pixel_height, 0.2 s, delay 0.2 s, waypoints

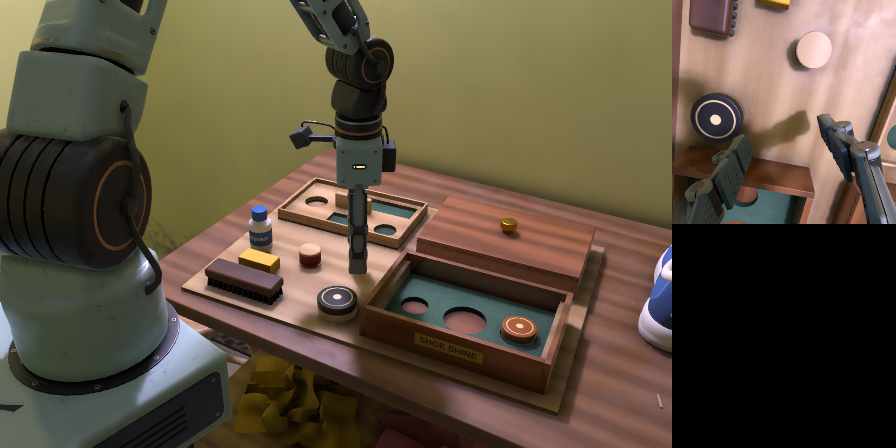R 32 519 825, 1 100 0, 0 0 100, 72. Base. Camera 592, 0 50 86, 100 0 0

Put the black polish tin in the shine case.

R346259073501515500500 B500500500
